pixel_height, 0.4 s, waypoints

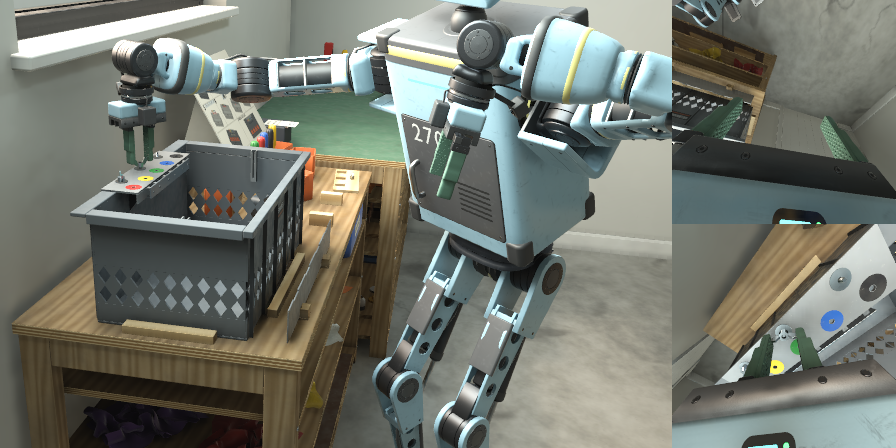R -398 436 1487, 0 100 1, 66 -1 75, 33. L 181 320 1058, -21 98 1, -3 0 -100, 110. Base. Camera 703, 2 36 93, 100 -5 0

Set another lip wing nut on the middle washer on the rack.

R139157264500573501487 L441177383 B500500500
